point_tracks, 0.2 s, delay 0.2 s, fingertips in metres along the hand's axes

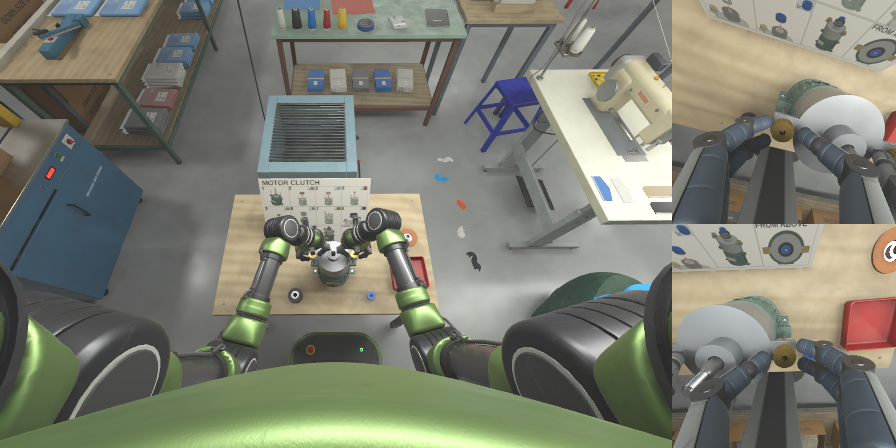R 62 102 936, 1 46 89, 100 -6 2, 28, tips 0 -24 146, 12 22 147, -12 22 147. L -79 105 935, -1 45 89, 98 -16 9, 27, tips 0 23 145, 12 -21 147, -12 -21 146. Base. Head 0 63. Camera 1824, 0 -45 -89
0: (354.8, 238.3, 0.830)
1: (346.0, 252.9, 0.936)
2: (359.9, 252.0, 0.937)
3 thumb: (0.000, -0.024, 0.146)
4 index: (0.012, 0.022, 0.147)
5 middle: (-0.012, 0.022, 0.147)
10: (309.7, 239.5, 0.828)
11: (318.9, 252.1, 0.938)
12: (305.4, 254.5, 0.933)
13 thumb: (0.000, 0.023, 0.145)
14 index: (0.012, -0.021, 0.147)
15 middle: (-0.012, -0.021, 0.146)
base: (0.000, 0.000, 0.000)
head: (0.000, 1.098)

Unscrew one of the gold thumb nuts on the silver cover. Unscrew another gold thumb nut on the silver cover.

0: (355.0, 238.3, 0.830)
1: (348.4, 247.7, 0.945)
2: (357.4, 256.9, 0.929)
3 thumb: (0.000, -0.021, 0.146)
4 index: (0.012, 0.020, 0.147)
5 middle: (-0.012, 0.018, 0.147)
10: (309.5, 239.4, 0.828)
11: (317.1, 257.3, 0.928)
12: (307.5, 249.0, 0.942)
13 thumb: (0.000, 0.022, 0.145)
14 index: (0.012, -0.019, 0.147)
15 middle: (-0.012, -0.019, 0.146)
